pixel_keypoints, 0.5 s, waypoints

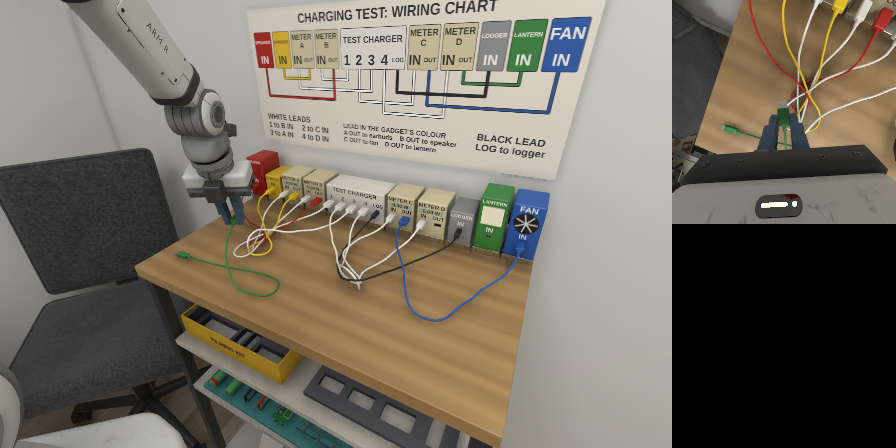R -202 -13 688, 5 70 71, 100 -2 -5, 16. Base. Camera 398, -5 -87 -50

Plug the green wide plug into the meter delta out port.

R452390368460476386471478381 B500500500
